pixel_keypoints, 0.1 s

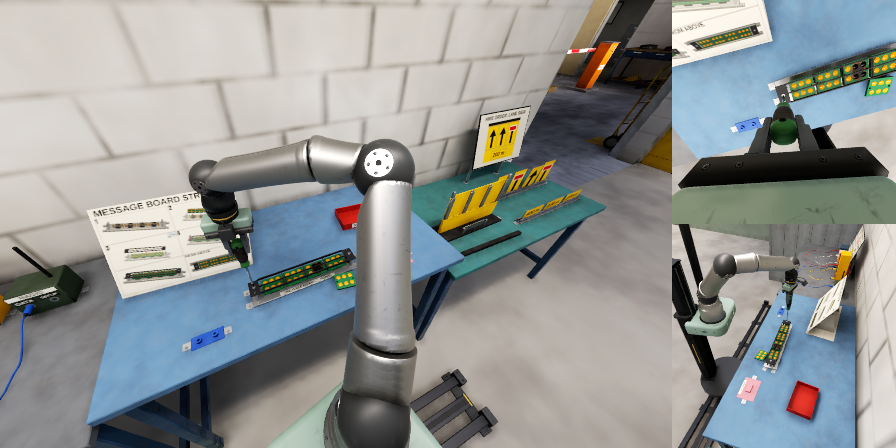R -264 69 657, 1 74 67, 97 -16 16, 31. Base. Camera 713, 0 -75 -66

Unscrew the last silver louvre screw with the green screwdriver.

R388483492394538489410530497 B500500500
